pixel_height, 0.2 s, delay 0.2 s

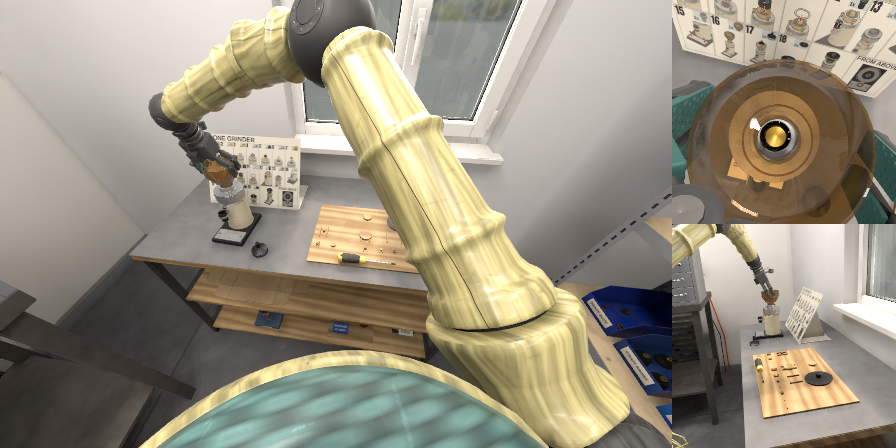R -393 406 678, 7 92 38, 98 0 -18, 107. Camera 665, 0 70 71, 100 0 0

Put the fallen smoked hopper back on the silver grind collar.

R222172245500500500496
